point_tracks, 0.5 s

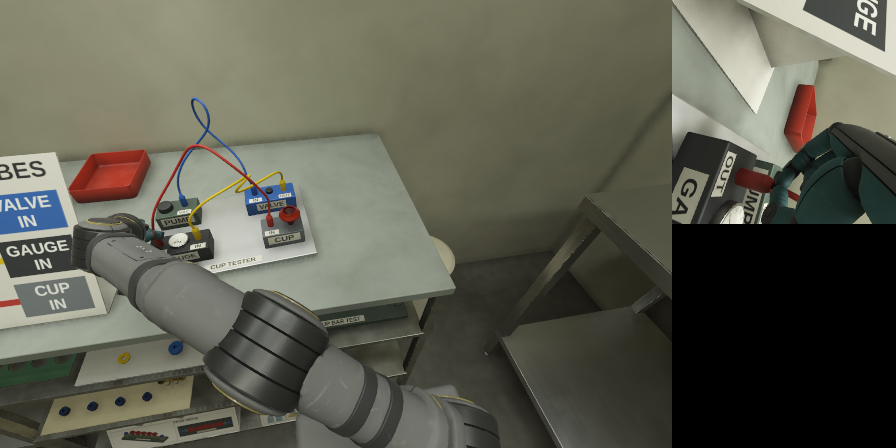R -364 15 650, 30 3 95, -90 -31 29, 0, tips 15 32 90, 16 45 91, 6 38 53. Base. Head -10 46. Camera 559, 0 -70 -72
0: (96.0, 229.4, 0.536)
1: (159.4, 231.8, 0.647)
2: (152.1, 228.7, 0.653)
3: (0.015, 0.032, 0.090)
4: (0.016, 0.045, 0.091)
5: (0.006, 0.038, 0.053)
base: (0.000, 0.000, 0.000)
head: (-0.176, 0.803)

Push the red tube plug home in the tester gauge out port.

0: (73.1, 229.8, 0.494)
1: (152.1, 236.3, 0.599)
2: (133.8, 227.2, 0.615)
3: (0.013, 0.010, 0.090)
4: (0.013, 0.068, 0.091)
5: (0.005, 0.037, 0.063)
head: (-0.174, 0.802)
